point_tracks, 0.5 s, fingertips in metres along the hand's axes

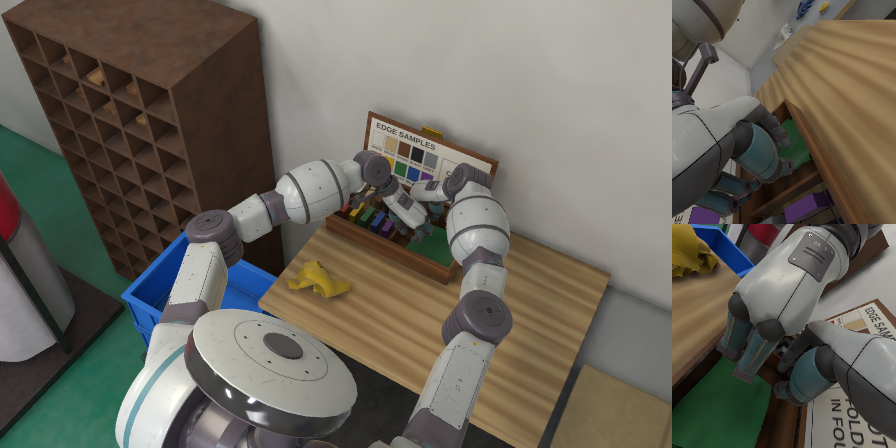R 259 -31 1883, 13 48 87, -83 -42 36, 19, tips 22 39 153, 30 78 155, 6 78 155. L 207 24 1842, 13 48 87, -84 -40 35, 19, tips 21 -38 153, 30 -77 155, 6 -78 155. Base. Camera 1524, -1 -64 -77
0: (425.1, 190.4, 1.779)
1: (431.5, 215.0, 1.876)
2: (419.6, 209.4, 1.890)
3 thumb: (0.022, 0.039, 0.153)
4 index: (0.030, 0.078, 0.155)
5 middle: (0.006, 0.078, 0.155)
10: (407.3, 210.4, 1.738)
11: (402.9, 228.8, 1.849)
12: (415.1, 234.4, 1.835)
13 thumb: (0.021, -0.038, 0.153)
14 index: (0.030, -0.077, 0.155)
15 middle: (0.006, -0.078, 0.155)
base: (0.000, 0.000, 0.000)

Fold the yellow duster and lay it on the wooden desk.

0: (432.0, 187.0, 1.744)
1: (438.0, 212.2, 1.841)
2: (425.9, 206.6, 1.855)
3 thumb: (0.021, 0.039, 0.153)
10: (402.8, 203.9, 1.710)
11: (398.7, 223.1, 1.821)
12: (411.0, 228.7, 1.807)
15 middle: (0.006, -0.077, 0.155)
